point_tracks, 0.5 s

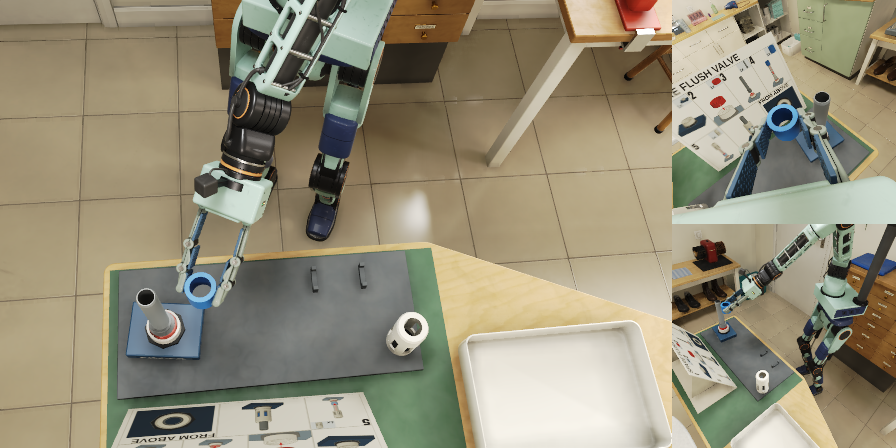R -202 92 982, -34 91 23, -93 -36 5, 45. Camera 1216, 10 -38 -92
0: (226.0, 211.0, 0.955)
1: (222.0, 291.3, 0.981)
2: (182.6, 275.7, 0.984)

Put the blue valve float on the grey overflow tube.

0: (179.5, 213.7, 0.921)
1: (162.4, 293.6, 0.946)
2: (131.0, 274.8, 0.952)
